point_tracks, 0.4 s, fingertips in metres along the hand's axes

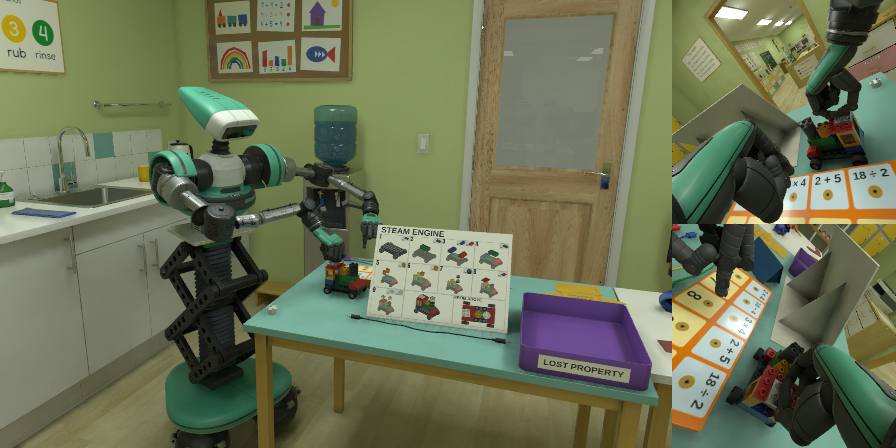R -8 140 1805, 1 97 22, 88 10 -47, 0, tips 17 41 105, 20 50 107, 7 43 66, -10 40 59, -21 40 54. L 109 79 1895, -10 98 -18, -3 18 98, 0, tips 21 -44 80, 17 -47 124, 6 -44 75, -10 -40 66, -22 -38 60. Base. Camera 655, 1 -97 -23
0: (332.3, 229.7, 1.778)
1: (330.3, 262.3, 1.810)
2: (335.2, 263.0, 1.800)
3 thumb: (0.017, 0.041, 0.105)
4 index: (0.020, 0.050, 0.107)
5 middle: (0.007, 0.043, 0.066)
6 ring: (-0.010, 0.040, 0.059)
7 little: (-0.021, 0.040, 0.054)
10: (367.0, 212.8, 1.917)
11: (364.0, 244.7, 1.905)
12: (364.5, 243.9, 1.885)
13 thumb: (0.021, -0.044, 0.080)
14 index: (0.017, -0.047, 0.124)
15 middle: (0.006, -0.044, 0.075)
16 ring: (-0.010, -0.040, 0.066)
17 little: (-0.022, -0.038, 0.060)
base: (0.000, 0.000, 0.000)

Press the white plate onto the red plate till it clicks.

0: (333.0, 230.0, 1.777)
1: (330.6, 262.7, 1.809)
2: (335.5, 263.5, 1.799)
3 thumb: (0.019, 0.055, 0.097)
4 index: (0.022, 0.037, 0.098)
5 middle: (0.007, 0.044, 0.063)
6 ring: (-0.010, 0.041, 0.057)
7 little: (-0.021, 0.041, 0.051)
10: (367.5, 213.0, 1.916)
11: (364.4, 244.8, 1.904)
12: (364.9, 244.1, 1.885)
14 index: (0.017, -0.048, 0.124)
15 middle: (0.006, -0.043, 0.075)
16 ring: (-0.010, -0.040, 0.067)
